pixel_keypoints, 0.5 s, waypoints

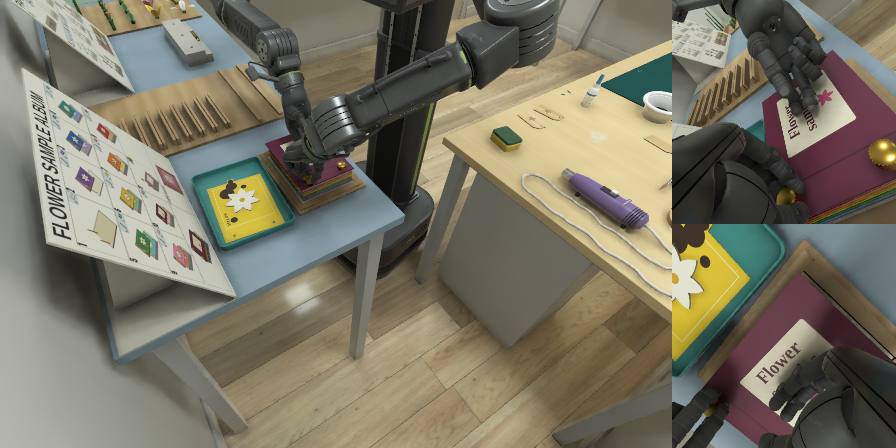R -58 -175 773, 49 79 -38, -12 49 87, 18, tips 13 24 104, 20 55 105, 5 54 105, -8 34 56, -18 33 50. L -54 -94 740, 1 65 76, 71 53 -46, 8, tips 15 -29 104, 21 -46 105, 5 -52 105, -9 -36 47, -18 -35 43. Base. Camera 1368, 1 -64 -77

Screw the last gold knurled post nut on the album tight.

R447322505471366501470388508t500500500m501508500l500500500 L467356496471439493470421504t500502500i500499500m500499500r500501500l501501501 B500500500
